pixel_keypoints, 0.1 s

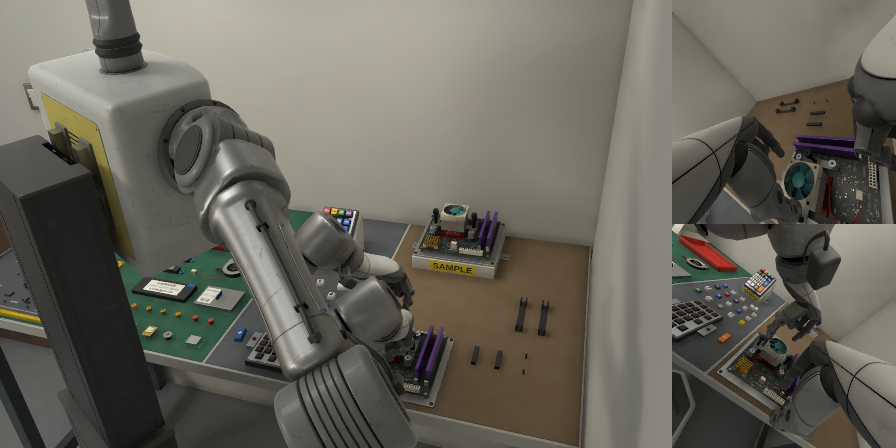R 87 241 1086, 7 86 51, 35 -50 79, 18, tips 15 27 134, 17 75 136, 7 47 80, -11 43 71. L 99 172 1216, 10 85 52, -90 30 -32, 42, tips 12 -10 134, 16 -91 135, 7 -47 80, -11 -43 71. Base. Camera 880, -7 -86 -51

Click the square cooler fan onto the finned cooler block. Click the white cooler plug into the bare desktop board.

R546624501546719498553694502t500500500i500500500m500500500r500500500 L536532514524617512556599514t499505500i500495500m500500500r500500500 B500500500
